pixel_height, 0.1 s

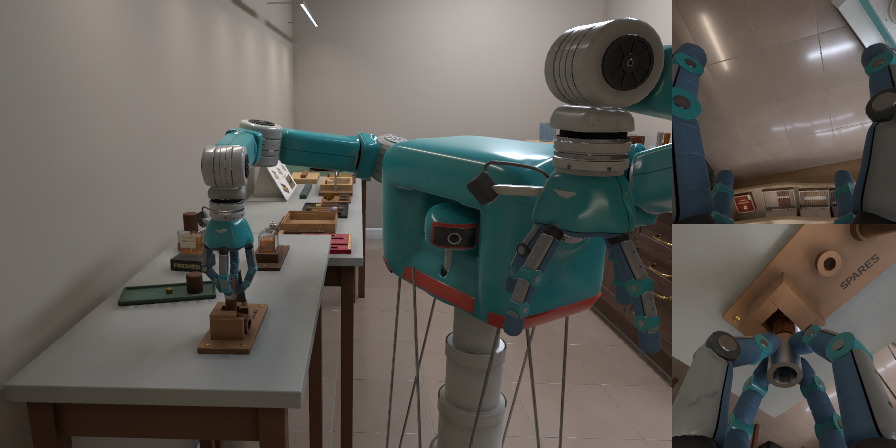R -187 339 903, -1 100 0, 100 1 -4, 15, tips 0 -13 122, 14 0 122, 0 15 123, -15 0 122. L 217 195 464, 0 100 0, -46 0 89, 126, tips 0 73 123, 73 0 123, 0 -73 123, -73 0 123. Base. Camera 441, 0 24 97, 100 0 0

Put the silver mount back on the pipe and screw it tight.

R230287098500552500485t500528479i463500467m500460465r538500465 L572307246 B500500500
